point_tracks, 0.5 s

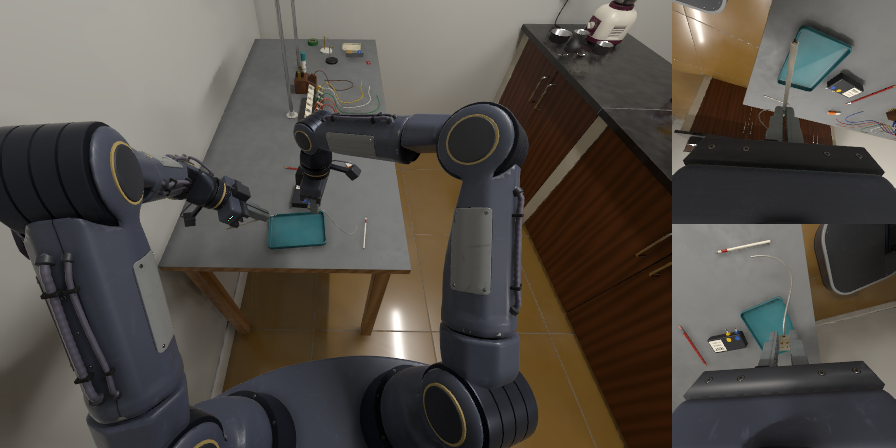R -53 -48 753, -6 60 80, -19 78 -60, 15. L -182 -23 732, 58 30 76, -35 -75 56, 4. Camera 766, 0 -60 -80
0: (314.8, 170.1, 0.657)
1: (316.3, 199.6, 0.764)
2: (313.1, 209.6, 0.743)
10: (220.8, 196.2, 0.641)
11: (261.5, 210.5, 0.739)
12: (263.5, 217.4, 0.725)

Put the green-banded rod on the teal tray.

0: (292.1, 171.4, 0.654)
1: (296.3, 203.6, 0.755)
2: (297.0, 209.4, 0.743)
10: (221.1, 196.2, 0.641)
11: (261.9, 210.9, 0.738)
12: (263.6, 216.9, 0.727)
